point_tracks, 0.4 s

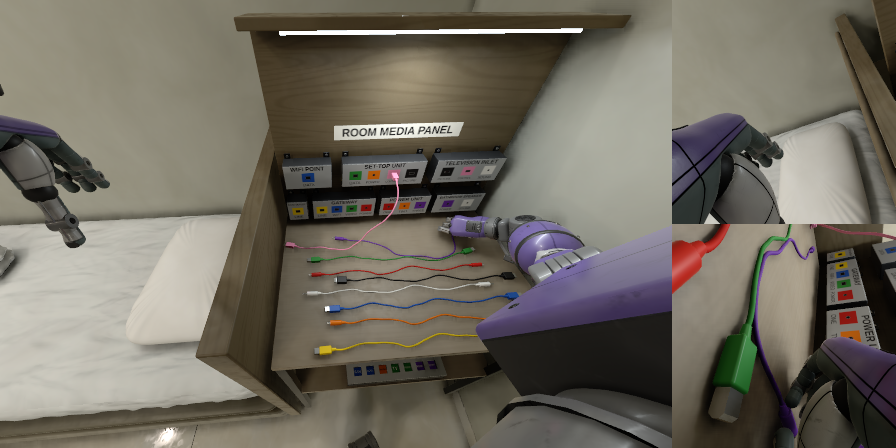R 401 20 784, 6 1 100, -99 -14 6, 11, tips 16 29 105, 18 66 107, 6 43 74, -10 40 66. L -320 -23 286, 0 70 72, 45 64 -62, 96, tips 15 12 123, 21 -106 124, 4 -106 125, -13 -107 122. Base. Head -27 46. Camera 1376, 0 -70 -72
0: (467.6, 229.3, 0.665)
1: (453.9, 229.4, 0.783)
2: (444.9, 228.1, 0.785)
3: (0.016, 0.029, 0.105)
4: (0.018, 0.066, 0.107)
5: (0.006, 0.043, 0.074)
6: (-0.010, 0.040, 0.066)
10: (-23.9, 103.5, 0.200)
11: (71.5, 235.5, 0.250)
12: (94.2, 181.0, 0.322)
13: (0.015, 0.012, 0.123)
14: (0.021, -0.106, 0.124)
15: (0.004, -0.106, 0.125)
16: (-0.013, -0.107, 0.122)
base: (0.000, 0.000, 0.000)
head: (-0.467, 0.799)

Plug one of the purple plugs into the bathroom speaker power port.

0: (467.1, 230.2, 0.666)
1: (452.5, 230.0, 0.785)
2: (445.6, 229.1, 0.787)
3: (0.018, 0.033, 0.106)
4: (0.019, 0.059, 0.108)
10: (-23.1, 102.8, 0.200)
11: (71.9, 234.8, 0.250)
12: (94.5, 180.6, 0.323)
